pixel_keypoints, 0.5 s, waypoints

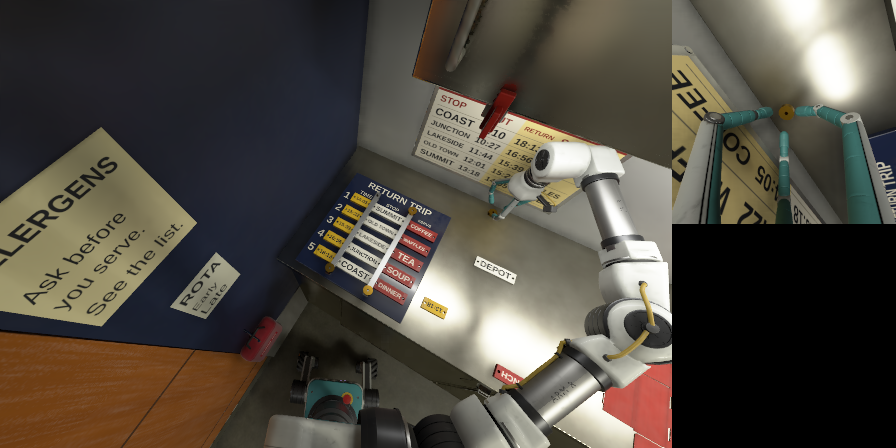R 524 -52 890, 9 31 95, -100 1 9, 40, tips 0 -26 200, 23 13 199, -23 14 199. Base. Camera 819, -1 -45 -89

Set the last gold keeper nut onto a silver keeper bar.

R678453509666475508650476507t500503499i498499499m502498499 B500500500
